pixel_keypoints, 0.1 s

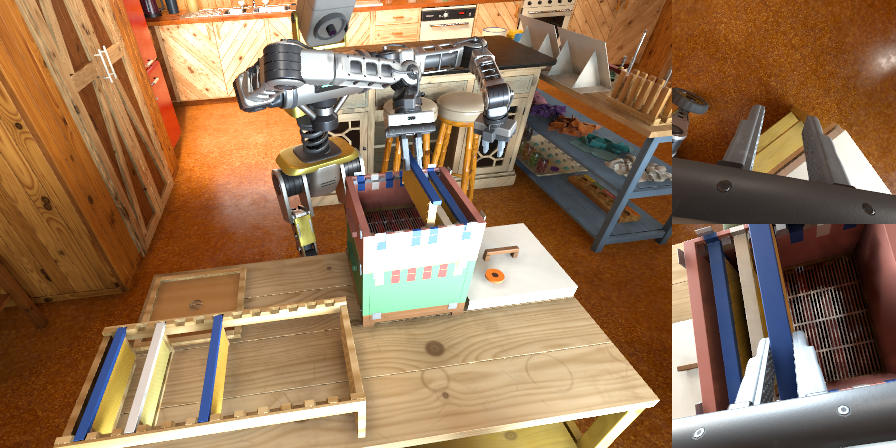R 185 -142 901, 11 99 8, -99 11 -8, 18. L 504 -236 1201, 28 57 77, 74 39 -55, 36. Base. Camera 821, -4 -79 -62

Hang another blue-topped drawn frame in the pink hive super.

R570357524578429523570430524 B500500500
